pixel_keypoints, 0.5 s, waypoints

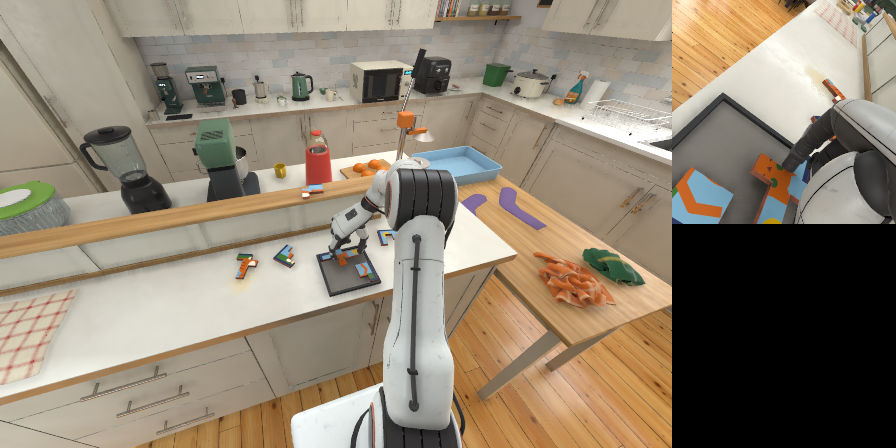R 41 106 936, -1 75 66, -95 20 -24, 51, tips 22 16 176, 20 114 178, 9 64 89, -14 61 79, -31 59 72. Base. Head -17 41. Camera 742, 0 -75 -66

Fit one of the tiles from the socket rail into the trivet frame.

R511510510517542507503548511t501527496i503474496m500500500r500500500l501500501 B500500500 E499500
